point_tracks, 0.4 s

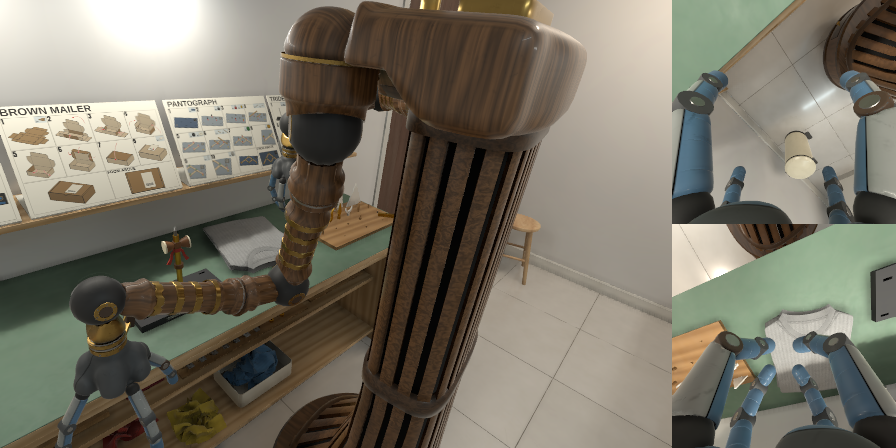R -167 -70 1337, -10 87 48, -94 -24 23, 42, tips 0 -31 179, 31 0 179, 0 31 179, -31 0 179. L -429 381 768, -10 89 44, 56 -32 76, 195, tips 0 110 179, 110 0 179, 0 -110 179, -110 0 179. Base. Camera 791, 10 -89 -45
0: (289.2, 171.3, 1.279)
1: (295.9, 205.2, 1.330)
2: (279.7, 201.2, 1.344)
3: (0.000, -0.031, 0.179)
4: (0.031, 0.000, 0.179)
5: (0.000, 0.031, 0.179)
6: (-0.031, 0.000, 0.179)
10: (113.4, 368.2, 0.715)
11: (170.4, 377.3, 0.851)
12: (64.3, 452.6, 0.686)
13: (0.000, 0.110, 0.179)
14: (0.110, 0.000, 0.179)
15: (0.000, -0.110, 0.179)
16: (-0.110, 0.000, 0.179)
base: (0.000, 0.000, 0.000)

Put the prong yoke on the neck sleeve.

0: (312.5, 172.9, 1.366)
1: (317.8, 204.9, 1.414)
2: (303.0, 200.7, 1.433)
4: (0.032, 0.000, 0.179)
6: (-0.032, 0.000, 0.179)
10: (113.6, 368.1, 0.716)
11: (170.5, 377.3, 0.851)
12: (64.5, 452.5, 0.686)
